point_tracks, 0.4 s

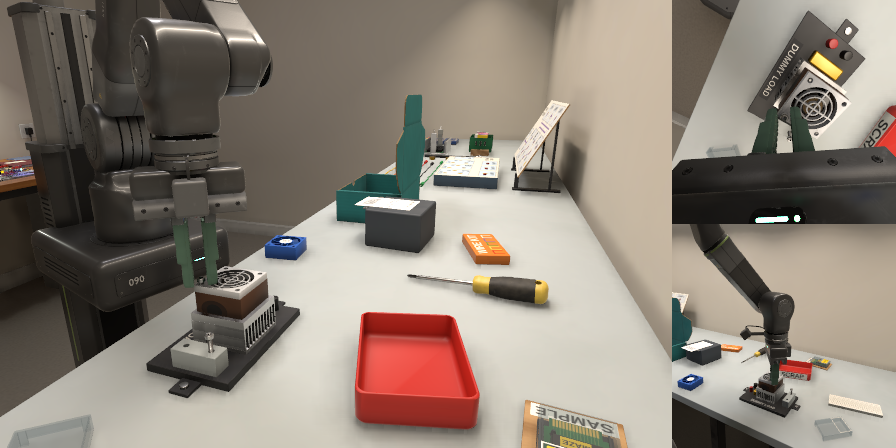R -153 56 490, 1 96 29, 95 -10 29, 14. Camera 1089, -1 -96 -29
0: (187.2, 166.3, 0.456)
1: (183.2, 274.3, 0.485)
2: (214.4, 270.3, 0.495)

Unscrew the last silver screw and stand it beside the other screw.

0: (187.1, 166.4, 0.456)
1: (189.0, 269.1, 0.500)
2: (208.7, 275.6, 0.482)
